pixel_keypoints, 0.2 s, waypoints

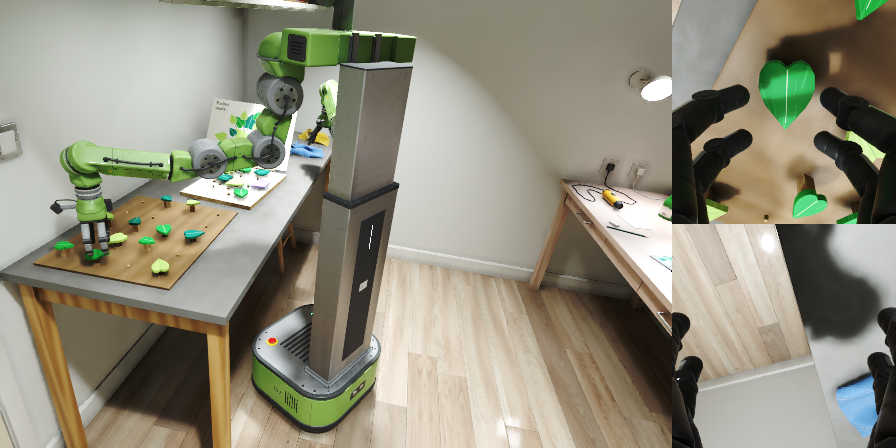R -54 -373 1986, -10 89 45, -90 -28 34, 126, tips 18 -74 147, 18 74 147, -18 74 147, -18 -74 147. L -663 58 1172, -10 88 46, -39 -46 79, 48, tips 18 32 146, 18 -32 146, -18 -32 146, -18 32 146. Base. Camera 714, 10 -89 -45

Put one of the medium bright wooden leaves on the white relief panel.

R490344500502386500474377500 L256472501264519503263540497t500501501i500498501m500498501r500502501 B500500500
